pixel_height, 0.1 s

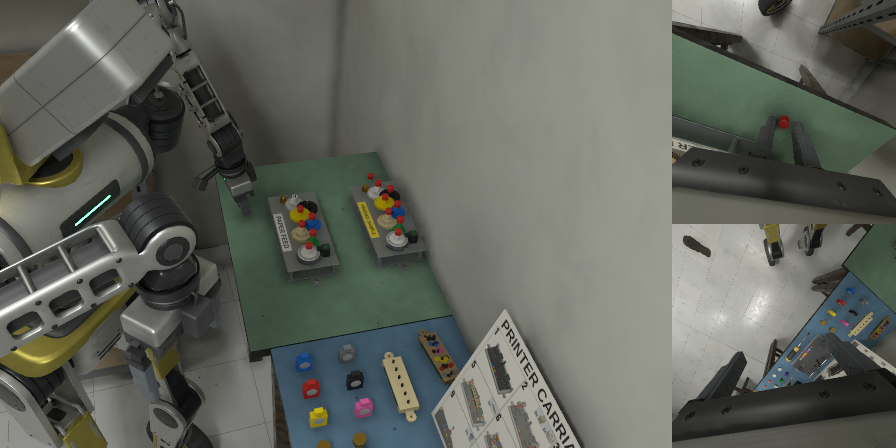R -152 692 470, 0 100 0, 47 0 88, 110. L -166 1106 1168, 14 99 7, -41 0 91, 24. Base. Camera 1129, 3 70 71, 100 -5 0

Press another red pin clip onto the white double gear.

R181352436 L243207016 B500500500
